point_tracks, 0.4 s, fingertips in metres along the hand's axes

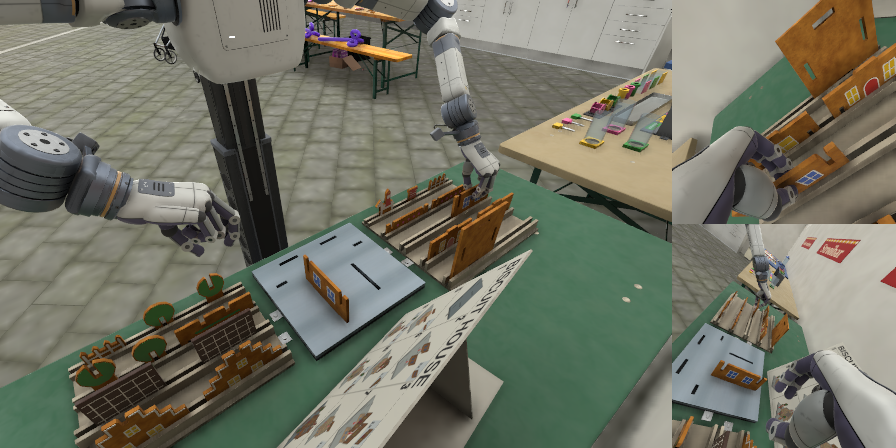R -187 27 528, 24 71 67, 90 -42 11, 31, tips 15 24 124, 23 70 126, 6 70 125, -10 40 67, -22 39 60. L 376 -84 960, 4 78 63, -59 -49 64, 2, tips 15 -35 124, 23 -53 125, 6 -53 126, -10 -40 64, -21 -40 57. Base. Camera 618, -4 -78 -63
0: (166.0, 177.6, 0.448)
1: (194.8, 247.8, 0.525)
2: (226.7, 233.5, 0.531)
3 thumb: (0.015, 0.024, 0.124)
4 index: (0.023, 0.070, 0.126)
5 middle: (0.006, 0.070, 0.125)
6 ring: (-0.010, 0.040, 0.067)
7 little: (-0.022, 0.039, 0.060)
10: (482.3, 152.9, 0.885)
11: (468.8, 190.7, 0.967)
12: (475.8, 194.2, 0.953)
13 thumb: (0.015, -0.035, 0.124)
14 index: (0.023, -0.053, 0.125)
15 middle: (0.006, -0.053, 0.126)
16 ring: (-0.010, -0.040, 0.064)
17 little: (-0.021, -0.040, 0.057)
base: (0.000, 0.000, 0.000)

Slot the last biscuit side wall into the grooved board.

0: (165.8, 177.5, 0.448)
1: (194.5, 247.8, 0.525)
2: (226.6, 233.4, 0.531)
3 thumb: (0.015, 0.023, 0.125)
10: (484.0, 135.4, 0.849)
11: (470.2, 176.1, 0.932)
12: (476.5, 179.4, 0.918)
13 thumb: (0.016, -0.051, 0.118)
14 index: (0.022, -0.046, 0.122)
15 middle: (0.005, -0.043, 0.121)
16 ring: (-0.010, -0.040, 0.059)
17 little: (-0.020, -0.041, 0.055)
